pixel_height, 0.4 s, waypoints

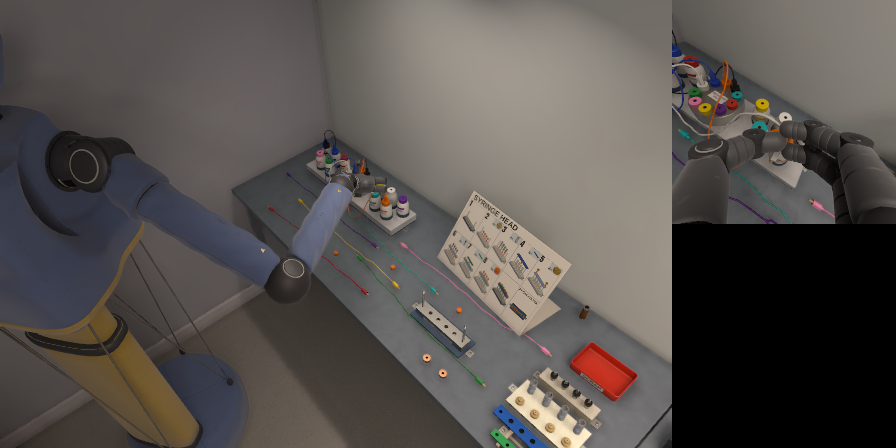R 31 1176 1394, 45 62 64, 88 -19 -43, 0, tips 0 -9 158, 15 4 159, -15 8 162. Base. Camera 1402, -7 70 71, 99 10 0

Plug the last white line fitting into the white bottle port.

R386171239544507485501t500518487i500485490m500482487 B500500500
